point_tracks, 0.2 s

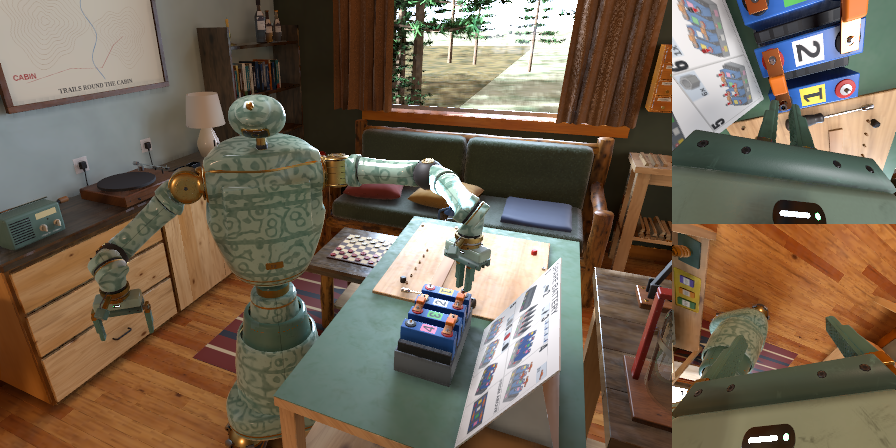R -565 291 1213, -1 87 49, -97 12 -23, 110. L 340 162 1195, 2 91 40, -60 -31 74, 16. Base. Camera 802, -2 -91 -41
0: (116.0, 295.3, 1.154)
1: (151.7, 326.3, 1.228)
2: (100.2, 334.7, 1.198)
10: (467.0, 243.3, 1.147)
11: (457.3, 281.0, 1.208)
12: (468.3, 286.5, 1.182)
base: (0.000, 0.000, 0.000)

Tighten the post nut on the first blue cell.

0: (116.0, 295.2, 1.154)
1: (151.8, 326.3, 1.228)
2: (100.3, 334.6, 1.198)
10: (466.6, 246.7, 1.150)
11: (456.7, 284.2, 1.211)
12: (468.3, 289.4, 1.186)
